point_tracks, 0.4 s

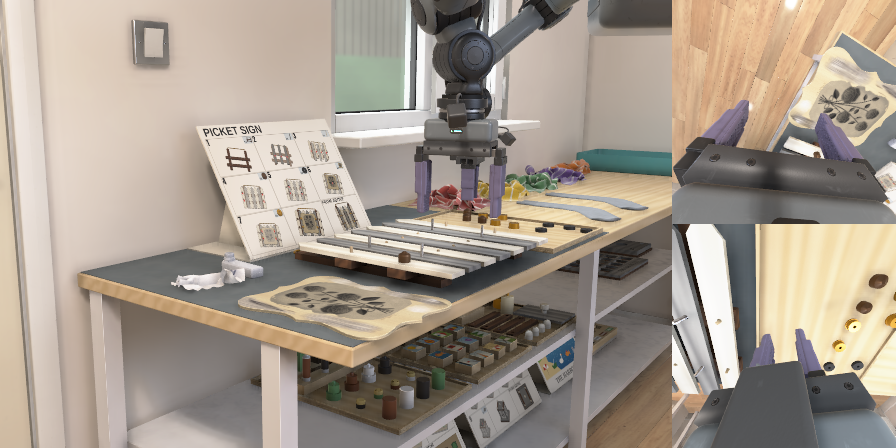R 310 -70 1738, -1 98 18, 36 -17 92, 33. L 175 -26 1066, 0 98 19, -91 -8 40, 94. Base. Camera 354, 0 -98 -19
0: (470.4, 141.3, 1.716)
1: (466.1, 194.5, 1.714)
2: (470.6, 191.5, 1.762)
10: (460.4, 120.0, 1.043)
11: (419.5, 202.2, 1.088)
12: (497.7, 207.5, 1.043)
base: (0.000, 0.000, 0.000)

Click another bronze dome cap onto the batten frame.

0: (481.5, 143.6, 1.820)
1: (475.7, 193.7, 1.821)
2: (483.1, 190.9, 1.866)
10: (460.4, 120.0, 1.043)
11: (419.4, 202.2, 1.088)
12: (497.7, 207.5, 1.043)
